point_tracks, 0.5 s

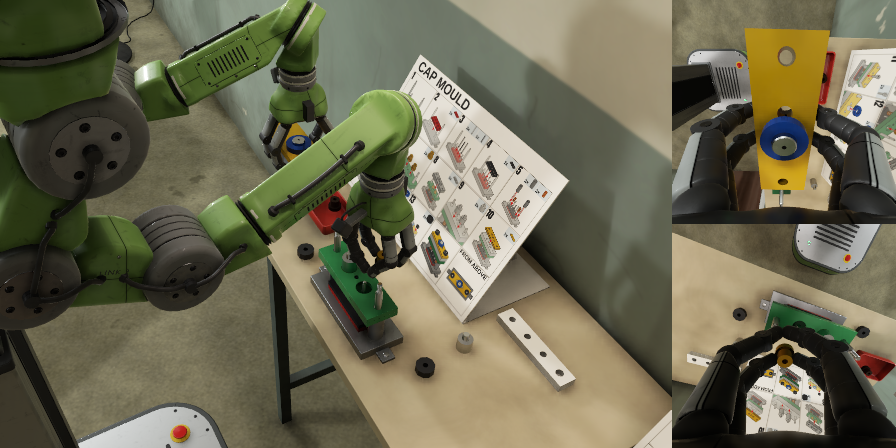R 61 56 1027, -1 73 69, -74 -46 49, 0, tips 18 -7 146, 18 6 146, -18 16 146, -18 -15 146. L -65 -119 1202, -2 73 68, 89 -30 35, 49, tips 18 33 146, 18 -32 146, -18 -32 146, -18 33 146. Base. Camera 920, 2 -73 -68
0: (379.4, 200.1, 0.945)
1: (380.6, 263.2, 1.022)
2: (370.4, 256.7, 1.032)
3: (0.018, -0.007, 0.146)
4: (0.018, 0.006, 0.146)
5: (-0.018, 0.016, 0.146)
6: (-0.018, -0.015, 0.146)
10: (297.0, 97.1, 1.120)
11: (315.5, 150.2, 1.214)
12: (279.9, 160.5, 1.190)
13: (0.018, 0.033, 0.146)
14: (0.018, -0.032, 0.146)
15: (-0.018, -0.032, 0.146)
16: (-0.018, 0.033, 0.146)
base: (0.000, 0.000, 0.000)

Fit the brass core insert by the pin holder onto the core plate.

0: (360.0, 217.4, 0.983)
1: (361.8, 276.9, 1.061)
2: (351.7, 270.8, 1.070)
3: (0.018, -0.005, 0.145)
4: (0.018, 0.002, 0.144)
5: (-0.018, 0.011, 0.145)
6: (-0.018, -0.009, 0.145)
10: (297.2, 95.8, 1.118)
11: (312.1, 150.2, 1.210)
12: (284.1, 158.3, 1.191)
13: (0.018, -0.003, 0.132)
14: (0.018, 0.016, 0.122)
15: (-0.018, 0.016, 0.122)
16: (-0.018, -0.016, 0.123)
